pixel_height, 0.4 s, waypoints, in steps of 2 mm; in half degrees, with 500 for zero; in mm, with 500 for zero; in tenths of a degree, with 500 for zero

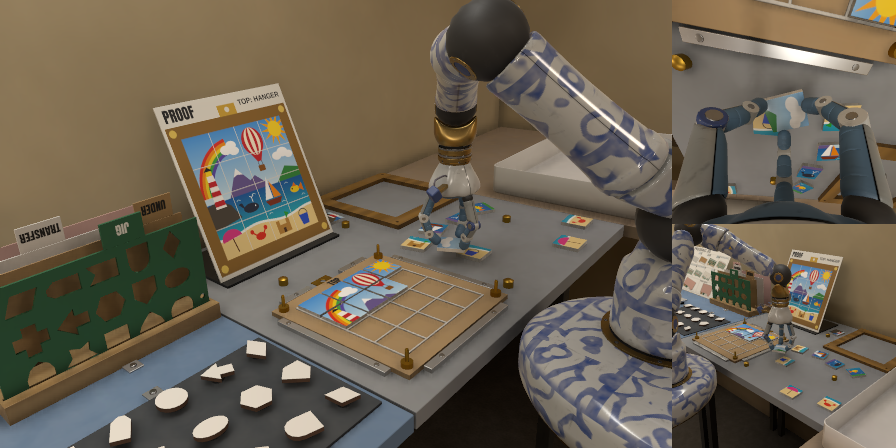R 198 451 1023, 1 100 1, -45 0 89, 45, tips 0 -30 147, 27 15 147, -27 16 147. Base. Camera 1321, -2 37 93, 100 6 0

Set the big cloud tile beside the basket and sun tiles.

R416254435499540501485t500508497i491495497m510494496 B500500500
